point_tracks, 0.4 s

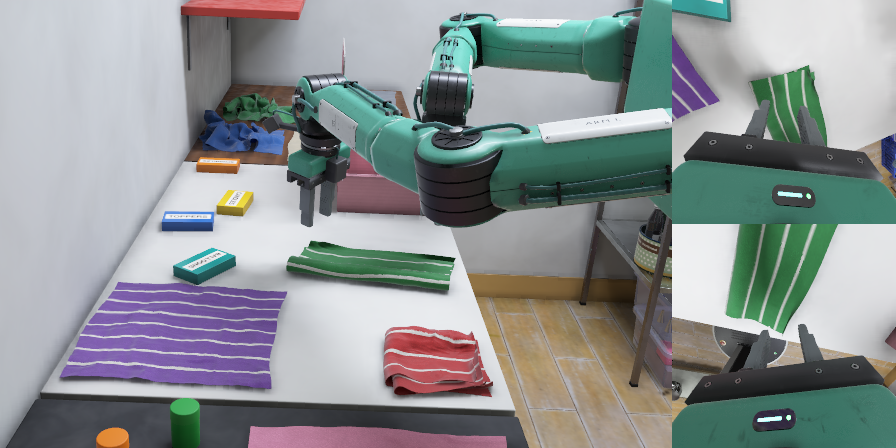R 169 -18 1320, -6 93 35, -39 -35 85, 40. L -33 -18 1291, -7 86 50, 60 -37 71, 40. Base. Camera 570, 4 -93 -38
0: (440.2, 145.2, 1.278)
1: (441.6, 218.3, 1.295)
2: (424.2, 206.7, 1.345)
10: (319.4, 147.8, 1.231)
11: (326.2, 206.2, 1.313)
12: (304.3, 218.9, 1.270)
base: (0.000, 0.000, 0.000)

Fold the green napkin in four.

0: (423.2, 141.7, 1.276)
1: (429.6, 214.3, 1.296)
2: (404.6, 204.6, 1.338)
10: (315.2, 153.1, 1.193)
11: (327.6, 211.0, 1.276)
12: (298.2, 222.2, 1.245)
